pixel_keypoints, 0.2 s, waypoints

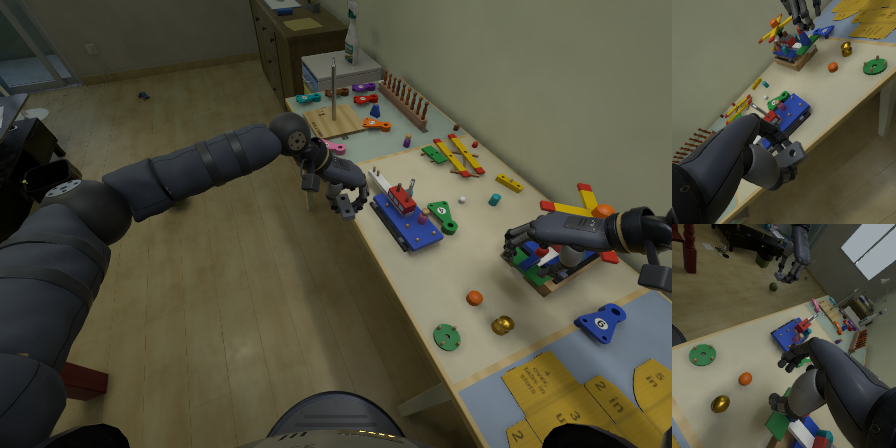R 361 73 514, 0 63 78, -72 -54 44, 41, tips 15 19 124, 24 75 125, 6 75 125, -10 40 67, -22 39 60. L 25 -39 629, 0 62 78, -98 17 -14, 24, tips 15 -26 125, 24 -66 126, 6 -65 126, -10 -43 56, -22 -41 51. Base. Head 0 52. Camera 620, 0 -62 -78

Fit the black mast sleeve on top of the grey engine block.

R732496498706571498673542499t500500500i500500500m500500500r500500499l500500500 L512412498504474500516472497t500492498i500504499m500504498r500500500l500500500 B501500444 E500499
